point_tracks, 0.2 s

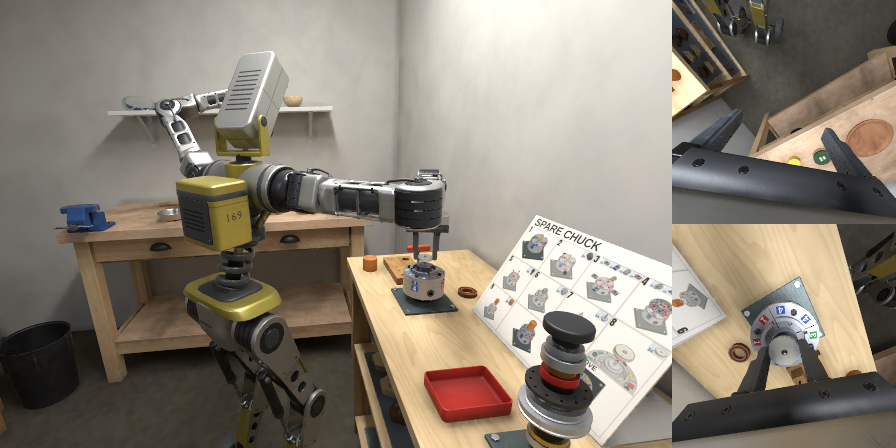R 250 87 974, 3 96 29, -99 -2 15, 40. L -317 -291 1359, 3 96 28, -78 -16 60, 110. Base. Camera 509, -3 -96 -28
0: (426.2, 212.5, 0.940)
1: (435.3, 254.3, 0.970)
2: (413.2, 253.6, 0.979)
10: (251.0, 116.5, 1.325)
11: (243.5, 148.1, 1.398)
12: (264.9, 149.1, 1.320)
base: (0.000, 0.000, 0.000)

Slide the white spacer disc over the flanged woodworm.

0: (425.9, 217.5, 0.944)
1: (433.2, 258.9, 0.974)
2: (414.8, 258.3, 0.982)
